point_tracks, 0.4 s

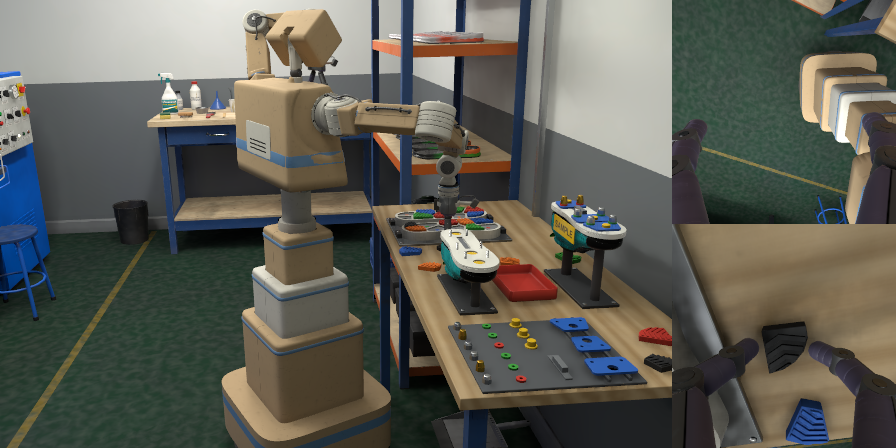R 328 57 1888, 3 95 30, -17 30 -94, 41, tips 0 -29 146, 0 29 146. L -70 -489 2456, 2 95 30, 49 25 -84, 126, tips 0 75 146, 0 -74 147. Base. Camera 649, -2 -95 -30
0: (447.2, 203.1, 1.852)
1: (446.2, 238.9, 1.916)
2: (446.1, 245.7, 1.859)
3: (0.000, -0.029, 0.146)
4: (0.000, 0.029, 0.146)
10: (315.8, 63.5, 2.420)
11: (325.8, 97.3, 2.395)
12: (308.2, 94.1, 2.517)
13: (0.000, 0.075, 0.146)
14: (0.000, -0.074, 0.147)
base: (0.000, 0.000, 0.000)

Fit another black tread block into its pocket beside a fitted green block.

0: (447.1, 205.6, 1.853)
1: (446.0, 242.5, 1.908)
2: (446.0, 246.9, 1.871)
3: (0.000, -0.025, 0.146)
4: (0.000, 0.025, 0.147)
10: (315.8, 63.6, 2.421)
11: (325.8, 97.3, 2.395)
12: (308.2, 94.2, 2.517)
